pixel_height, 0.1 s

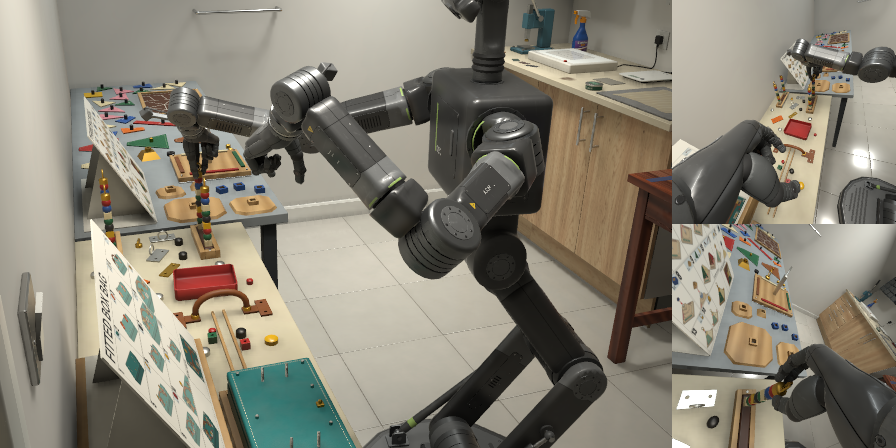R -347 642 1773, 0 100 0, 16 0 99, 18, tips 14 30 125, 24 62 125, 6 63 126, -10 42 56, -22 41 51. L -87 451 1235, 23 92 32, 84 -2 -54, 29, tips 15 -16 124, 15 -78 125, 6 -44 74, -10 -41 66, -22 -39 59. Base. Camera 826, 0 41 91, 100 -1 0

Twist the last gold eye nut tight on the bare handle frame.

R197170184500471500505t500497500i500504500m500504500r500500501l500500501 L283173374500500500501t500500500i500500500m500500500r500500500l500500500 B500500500
